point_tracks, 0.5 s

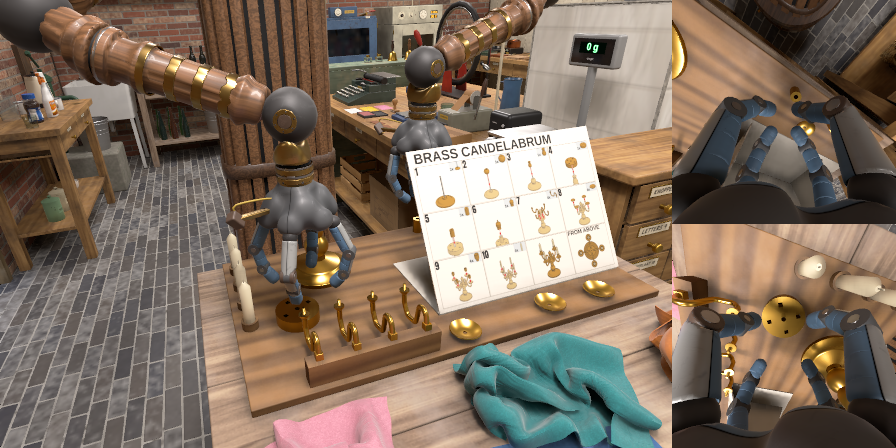R -57 92 762, 4 89 44, 17 -44 88, 91, tips 0 -56 179, 56 0 179, 0 55 179, -55 0 179. L 194 -69 1007, 4 90 44, -14 -43 89, 37, tips 0 29 179, 29 0 179, 0 -28 179, -29 0 179. Base. Camera 515, -4 -90 -44
0: (297.6, 213.6, 0.709)
1: (295.1, 293.3, 0.713)
2: (309.9, 258.5, 0.811)
3: (0.000, -0.056, 0.179)
4: (0.056, 0.000, 0.179)
5: (0.000, 0.055, 0.179)
6: (-0.055, 0.000, 0.179)
10: (420.0, 143.5, 0.955)
11: (413.9, 189.2, 1.033)
12: (421.5, 198.2, 0.982)
13: (0.000, 0.029, 0.179)
14: (0.029, 0.000, 0.179)
15: (0.000, -0.028, 0.179)
16: (-0.029, 0.000, 0.179)
base: (0.000, 0.000, 0.000)

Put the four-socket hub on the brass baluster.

0: (297.6, 213.6, 0.709)
1: (295.2, 293.4, 0.713)
2: (310.0, 258.5, 0.811)
4: (0.055, 0.000, 0.179)
10: (429.0, 149.0, 0.974)
11: (422.5, 193.4, 1.052)
12: (430.4, 202.5, 1.002)
13: (0.000, 0.028, 0.178)
14: (0.030, 0.000, 0.179)
15: (0.000, -0.029, 0.179)
16: (-0.029, 0.000, 0.178)
